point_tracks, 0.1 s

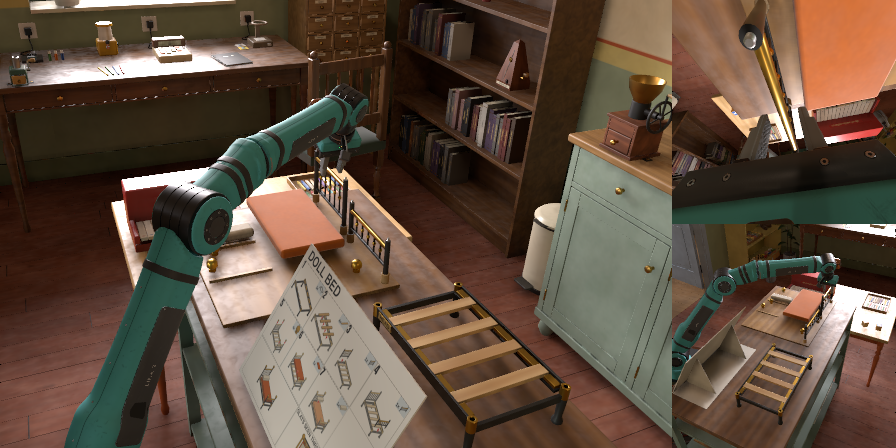R -12 -148 1741, -18 63 75, -92 17 -36, 38. Base. Camera 889, 3 -87 -49
0: (338.6, 135.4, 1.651)
1: (340.3, 166.6, 1.752)
2: (320.6, 169.7, 1.731)
base: (0.000, 0.000, 0.000)

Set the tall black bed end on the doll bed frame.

0: (337.2, 140.3, 1.663)
1: (339.1, 171.0, 1.764)
2: (319.5, 174.1, 1.743)
